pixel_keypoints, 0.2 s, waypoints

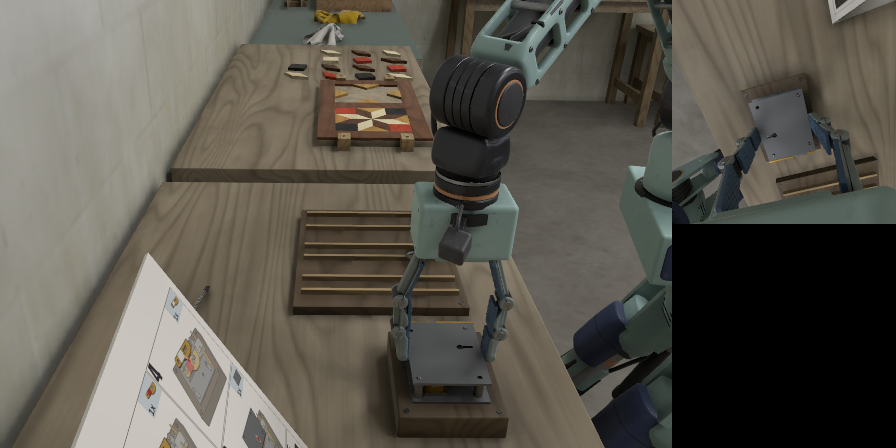R 123 131 735, -3 89 46, -100 -2 -2, 83. Base. Camera 520, 1 -89 -46

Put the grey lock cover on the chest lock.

R620534500659675500558673500
